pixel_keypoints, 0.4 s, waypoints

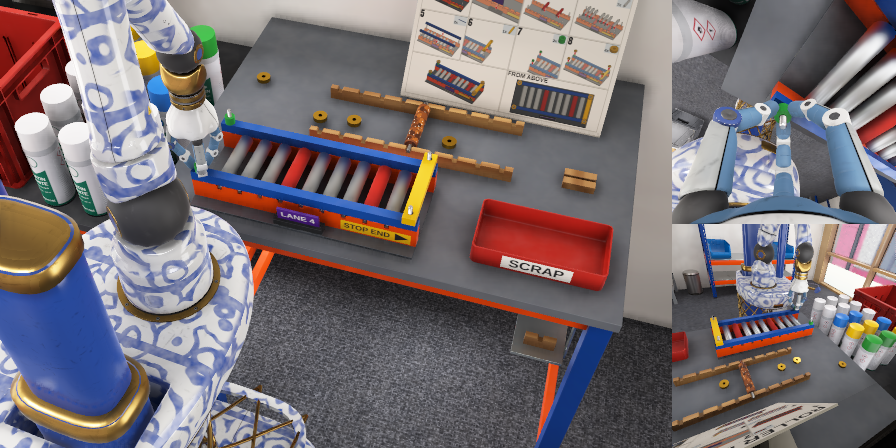R -249 -110 1423, 0 66 75, 97 17 -15, 14, tips 0 -15 146, 12 7 146, -14 7 146. Base. Camera 1077, -1 -66 -75

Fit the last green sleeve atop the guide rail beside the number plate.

R355333500353407500375410501t500497500i501501500m498502500 B500500500
